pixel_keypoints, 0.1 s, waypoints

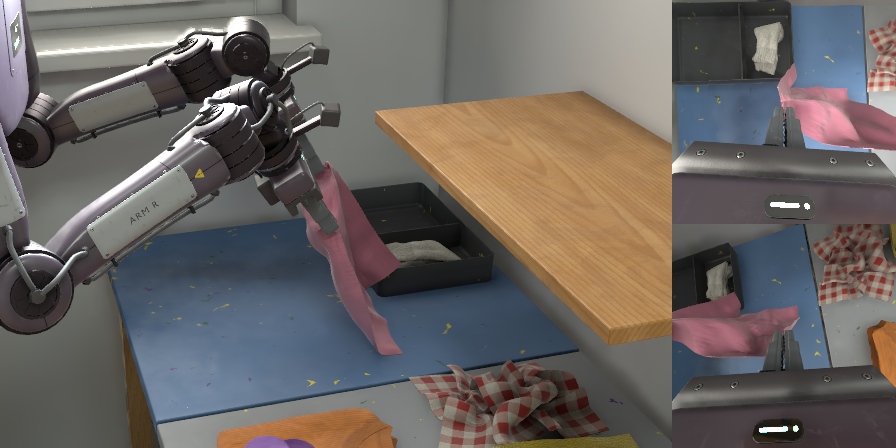R -12 -3 1497, 48 65 58, 23 55 -81, 2. L -32 -89 1674, 45 77 45, 19 41 -89, 2. Base. Camera 845, 1 -91 -42

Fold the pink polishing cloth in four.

R391376501437462501440478499 L390287506432387507431380504 B500500500
